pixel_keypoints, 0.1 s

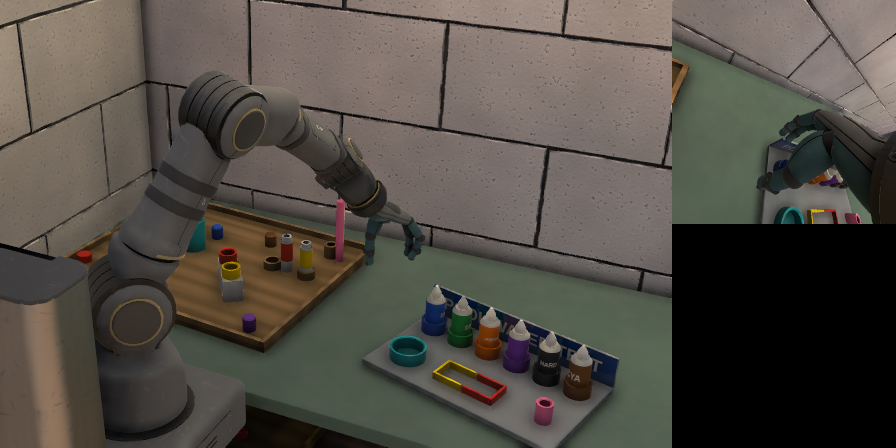R 90 52 1525, -3 90 44, 92 -14 36, 60, tips 12 3 105, 20 76 105, 6 75 105. Base. Camera 1692, 2 -90 -44

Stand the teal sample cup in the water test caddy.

R520431523494534521539522523t500499500i500500500m500500500 B500500500
